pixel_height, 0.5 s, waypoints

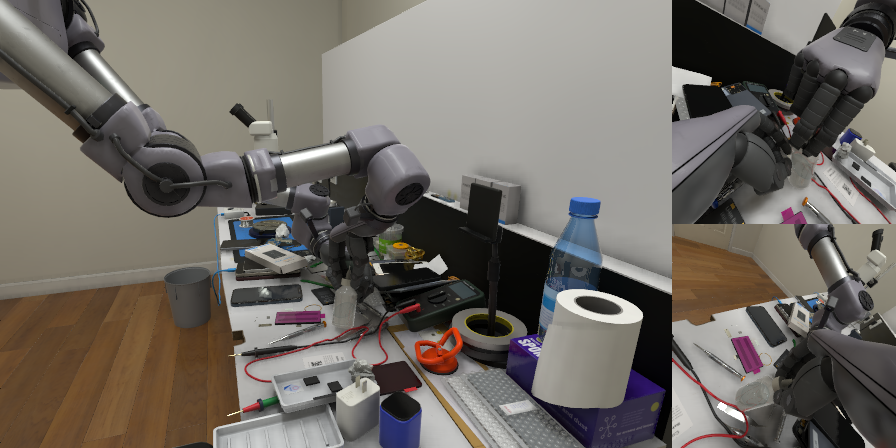R 20 292 651, 1 100 0, -58 1 82, 12, tips 12 33 123, 22 62 125, 5 59 126, -12 43 55, -28 40 51. L 19 334 668, -11 50 -86, -99 1 13, 0, tips 15 -43 118, 22 -63 124, 5 -54 119, -12 -42 56, -28 -40 51. Base. Camera 378, 0 28 96, 100 1 0

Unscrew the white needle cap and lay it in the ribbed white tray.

R346279085500492500488t504534485i498480493m500482491r500500500l500500500 L345298042501500501510t500507506i499501501m500496506r500502510l501502508 B500500500
